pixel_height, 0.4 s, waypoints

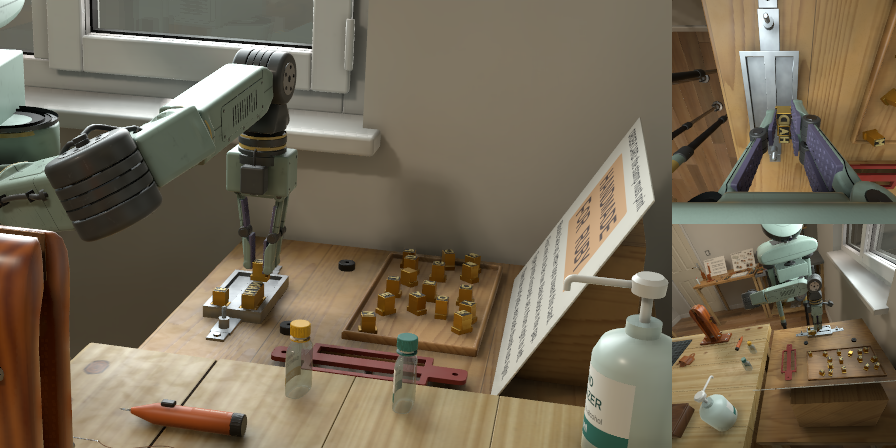R -82 514 1430, 0 100 0, 97 0 -22, 18. Base. Camera 585, 1 31 95, 100 -4 0

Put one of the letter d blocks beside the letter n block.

R259270049500500500496 B500500500
